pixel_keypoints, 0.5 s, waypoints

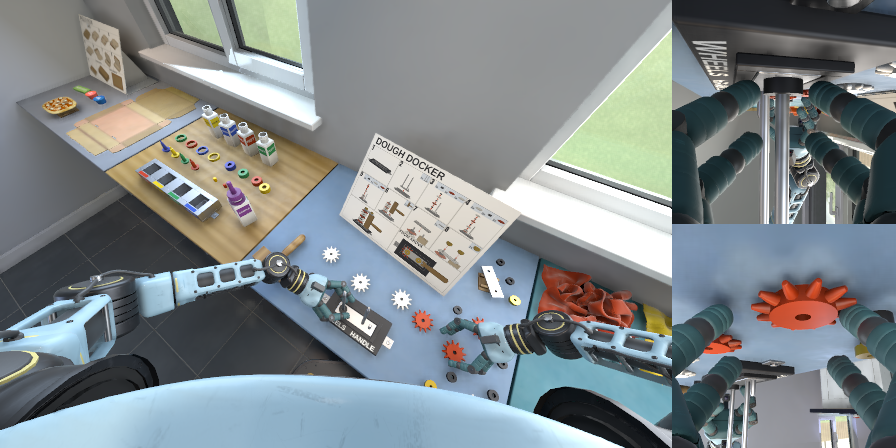R 300 315 603, -64 44 63, 2 82 -57, 61, tips 19 -37 131, 19 40 131, -19 37 131, -19 -36 131. L 23 227 641, 81 53 26, 34 -78 53, 27, tips 18 22 131, 19 -21 130, -19 -22 130, -19 22 131. Base. Camera 703, 0 -57 -83

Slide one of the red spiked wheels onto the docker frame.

R666673501613664490619701513t500512500i500487500m500488500r500512500 L471593499511608504505638497t500501500i500499500m500500500r500500500 B500500500
